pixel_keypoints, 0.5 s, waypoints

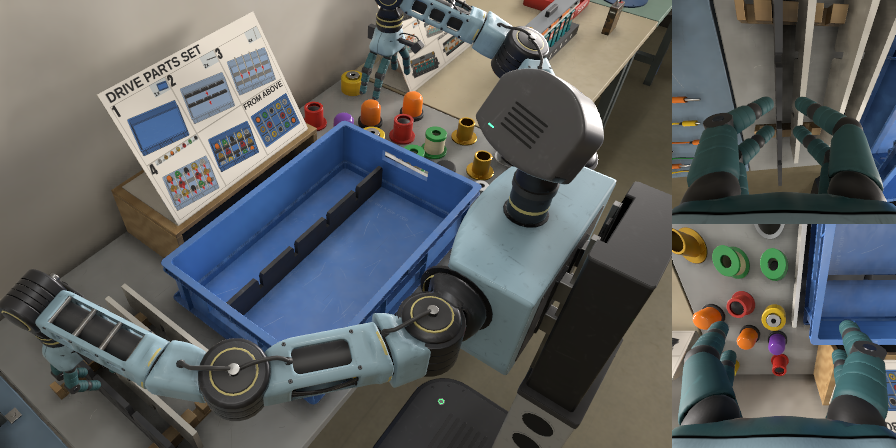R 119 -348 1370, 1 68 73, -62 58 -53, 112, tips 19 -66 131, 19 66 131, -19 66 131, -19 -66 131. L -403 244 963, 7 62 78, 62 -64 46, 21, tips 19 19 131, 19 -19 131, -19 -19 131, -19 19 132. Base. Camera 1021, 0 -68 -73

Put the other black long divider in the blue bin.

R551214500t500500500i500500500m500500500r500500500 L251708568288736562267766561t500499500i500499500m500500500r500500500 B500500500
